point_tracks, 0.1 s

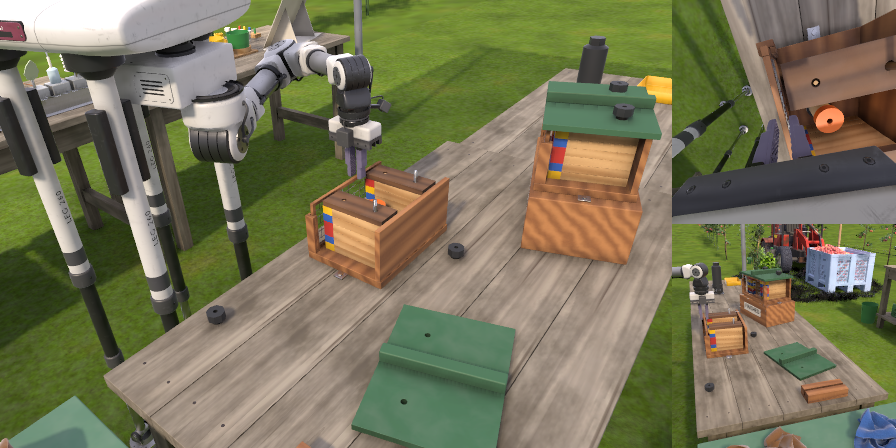R 47 -119 1176, 6 84 53, 77 30 -56, 16. Base. Camera 672, -5 -85 -53
0: (353.4, 120.3, 1.111)
1: (349.3, 168.6, 1.186)
2: (362.0, 172.4, 1.165)
base: (0.000, 0.000, 0.000)

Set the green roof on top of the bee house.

0: (355.2, 104.3, 1.074)
1: (351.1, 155.1, 1.148)
2: (363.8, 159.1, 1.127)
